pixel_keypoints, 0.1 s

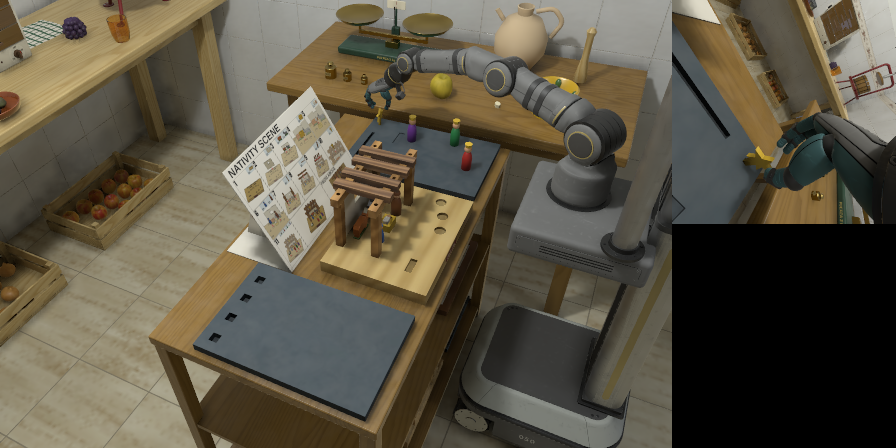R 135 -369 1839, 14 55 82, -92 -23 32, 31, tips 12 17 104, 17 61 105, 4 61 105. Base. Camera 1052, -5 -74 -67

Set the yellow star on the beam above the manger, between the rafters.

R540289508552334507533329508t500500500m500500500 B500500500
